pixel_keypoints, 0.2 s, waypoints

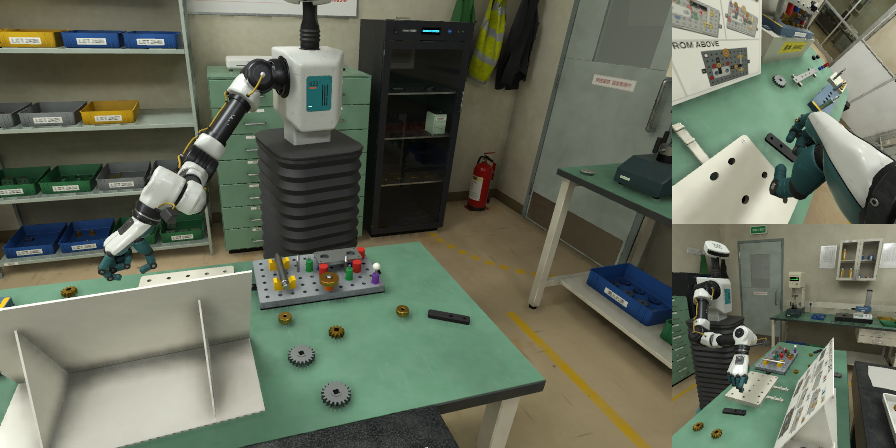R -462 121 947, -2 90 44, -83 23 -51, 22, tips 16 21 106, 16 73 108, 6 44 74, -10 40 66, -21 39 60. Base. Camera 624, 3 -89 -45

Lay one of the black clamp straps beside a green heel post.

R265522508285588505268594510t500500500i500500499m500500500r500500500l500500500 B500500500
